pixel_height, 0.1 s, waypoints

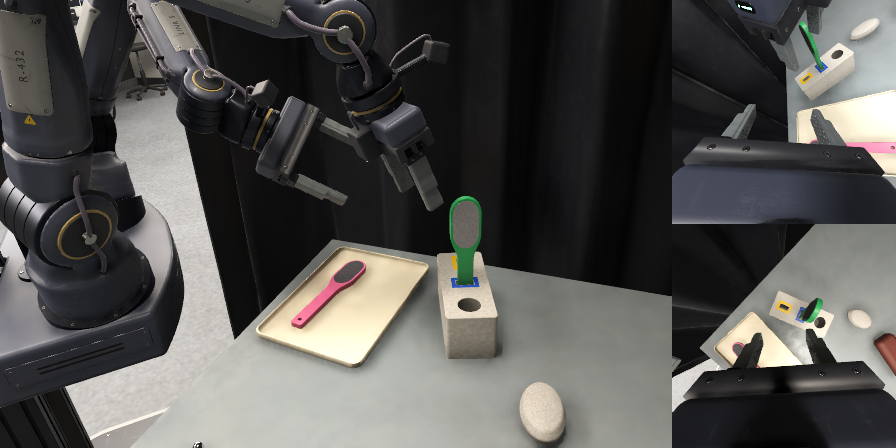R 72 284 607, 34 94 10, 37 -4 -93, 62. L -12 285 698, 85 52 -9, -44 59 -68, 80. Camera 476, -5 47 88, 99 11 0

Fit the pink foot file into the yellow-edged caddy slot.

R385186170482480524500 L308160182520510518500
